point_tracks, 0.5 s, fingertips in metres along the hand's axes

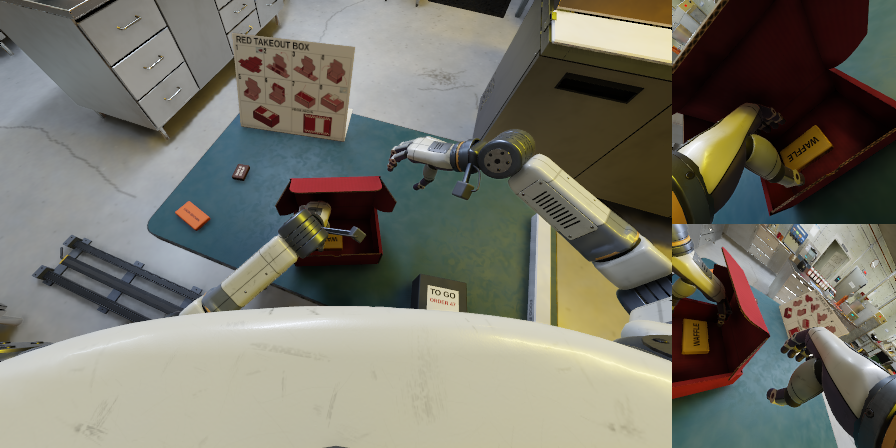R 170 -119 629, -20 31 93, -76 -64 5, 62, tips 15 8 125, 21 85 126, 4 85 125, -13 86 122, -27 88 109. L -35 18 693, 0 47 88, -9 88 -47, 86, tips 15 4 124, 21 -97 126, 4 -98 125, -13 -98 122, -27 -95 107. Base. Head 0 62. Camera 1472, 0 -47 -88
0: (430.8, 146.0, 0.518)
1: (417.0, 185.5, 0.627)
2: (391.1, 164.3, 0.631)
3 thumb: (0.015, 0.008, 0.125)
4 index: (0.021, 0.085, 0.126)
5 middle: (0.004, 0.085, 0.125)
6 ring: (-0.013, 0.086, 0.122)
7 little: (-0.027, 0.088, 0.109)
10: (319.7, 206.2, 0.587)
11: (319.9, 247.6, 0.668)
12: (324.4, 212.6, 0.717)
13 thumb: (0.015, 0.004, 0.124)
14 index: (0.021, -0.097, 0.126)
15 middle: (0.004, -0.098, 0.125)
16 ring: (-0.013, -0.098, 0.122)
17 little: (-0.027, -0.095, 0.107)
base: (0.000, 0.000, 0.000)
head: (-0.001, 1.082)

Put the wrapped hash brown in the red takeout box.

0: (430.8, 145.9, 0.518)
1: (417.0, 185.4, 0.627)
2: (391.2, 164.3, 0.631)
10: (277.3, 225.8, 0.539)
11: (279.8, 267.8, 0.620)
12: (292.9, 229.4, 0.669)
13 thumb: (0.015, 0.004, 0.125)
14 index: (0.021, -0.098, 0.126)
17 little: (-0.027, -0.098, 0.105)
